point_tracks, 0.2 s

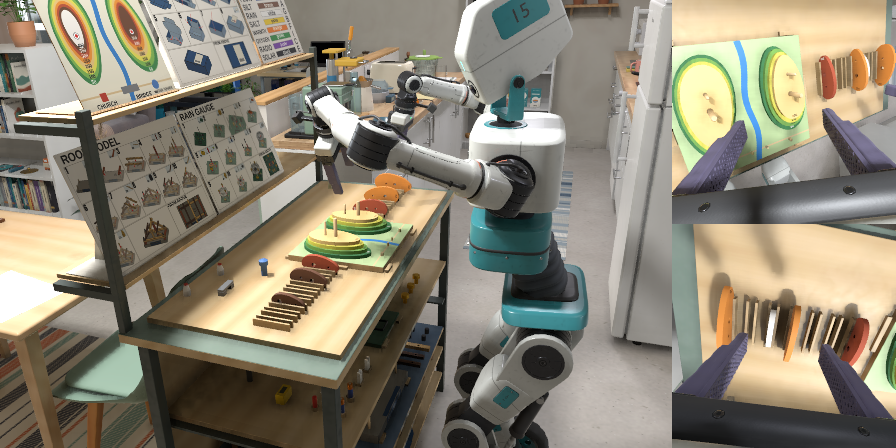R 191 -205 1948, -14 89 43, -34 36 -87, 88. L 21 -131 1616, 22 62 75, 30 -78 56, 93. Base. Camera 1574, -4 -93 -38
0: (400.3, 124.7, 1.897)
1: (397.6, 155.8, 1.995)
2: (389.2, 164.8, 1.902)
10: (332.7, 142.5, 1.526)
11: (348.6, 159.6, 1.647)
12: (336.4, 190.2, 1.584)
base: (0.000, 0.000, 0.000)

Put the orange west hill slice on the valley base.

0: (407.4, 127.0, 1.940)
1: (402.1, 158.6, 2.022)
2: (396.8, 164.1, 1.964)
10: (332.7, 142.5, 1.526)
11: (348.6, 159.7, 1.647)
12: (336.5, 190.3, 1.584)
